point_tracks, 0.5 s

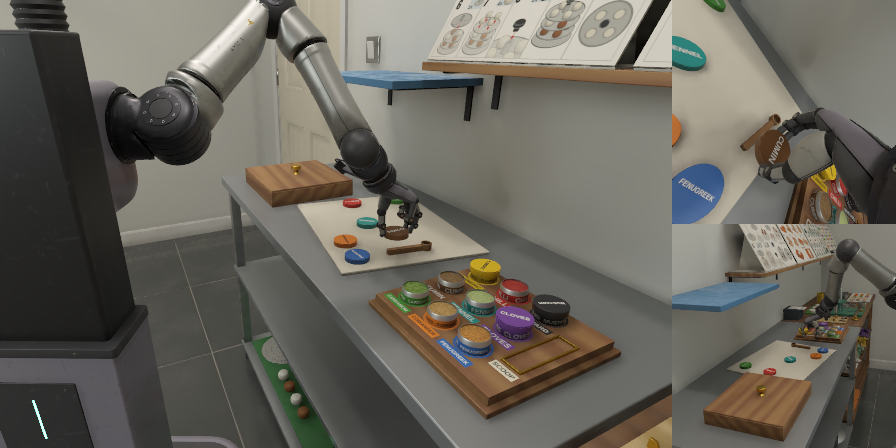R 123 10 873, -1 92 38, 90 -16 40, 47, tips 13 8 105, 20 68 105, 5 68 106, -9 36 47. Base. Camera 416, 0 -92 -38
0: (399.1, 170.9, 0.827)
1: (381.2, 230.4, 0.859)
2: (408.9, 225.2, 0.886)
3: (0.013, 0.008, 0.105)
4: (0.020, 0.068, 0.105)
5: (0.005, 0.068, 0.106)
6: (-0.009, 0.036, 0.047)
base: (0.000, 0.000, 0.000)

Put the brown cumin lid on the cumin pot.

0: (442.9, 183.3, 0.724)
1: (421.9, 247.1, 0.770)
2: (450.6, 247.2, 0.770)
3: (0.014, 0.023, 0.103)
4: (0.020, 0.061, 0.105)
5: (0.006, 0.061, 0.104)
